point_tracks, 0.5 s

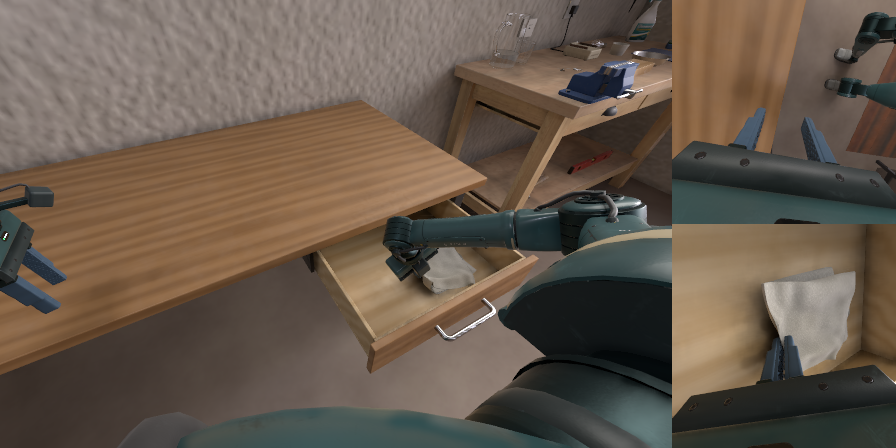R 214 122 753, 41 48 78, 78 -63 -3, 4. L -443 103 456, 16 71 68, 48 55 -68, 51. Base. Head -29 43. Camera 1299, 0 -73 -68
0: (408.3, 251.5, 0.660)
1: (414.8, 273.3, 0.753)
2: (422.1, 267.5, 0.753)
10: (-27.6, 236.5, 0.374)
11: (45.3, 306.1, 0.431)
12: (54.1, 273.7, 0.480)
base: (0.000, 0.000, 0.000)
head: (-0.499, 0.750)

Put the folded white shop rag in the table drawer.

0: (408.1, 251.8, 0.660)
1: (410.8, 276.6, 0.753)
2: (426.1, 264.5, 0.752)
10: (-27.4, 236.2, 0.374)
11: (45.4, 306.0, 0.431)
12: (54.1, 273.6, 0.480)
head: (-0.498, 0.749)
